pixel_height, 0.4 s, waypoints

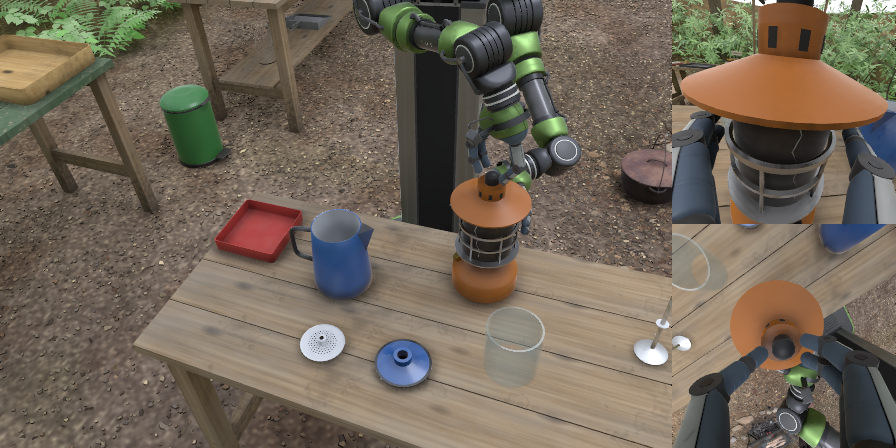R 224 689 890, -8 99 10, -63 -12 77, 35, tips 0 -26 146, 12 25 147, -12 25 147. L 231 816 907, -53 8 -85, -85 -1 53, 126, tips 0 75 145, 12 -74 147, -12 -74 147. Base. Camera 1002, -7 66 74, 99 11 0

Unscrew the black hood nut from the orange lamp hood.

R492172306500500500499t500500500i500500500m500500500 L487218184500500500500 B500500500
